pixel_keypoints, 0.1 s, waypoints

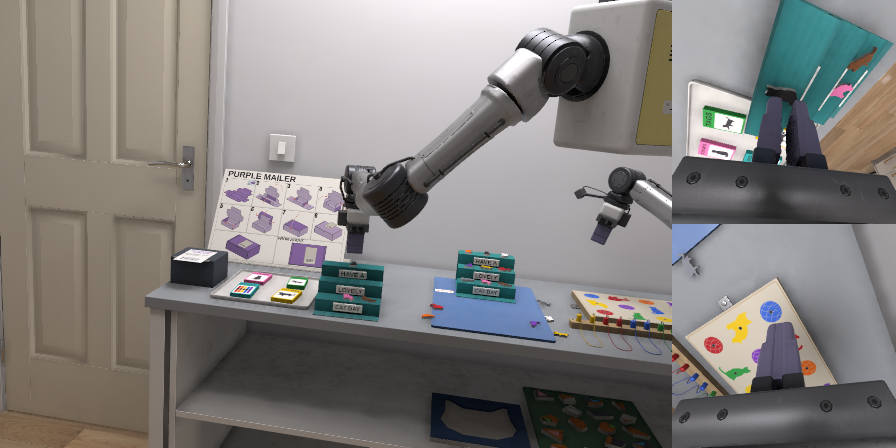R 737 40 1698, -31 90 31, 51 -12 85, 0. L 47 60 1536, -7 98 18, 6 18 -98, 9. Base. Camera 1250, 7 -98 -19

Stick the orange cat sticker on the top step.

R779462500760521498760519502 L533464485532539478531532494 B500500500
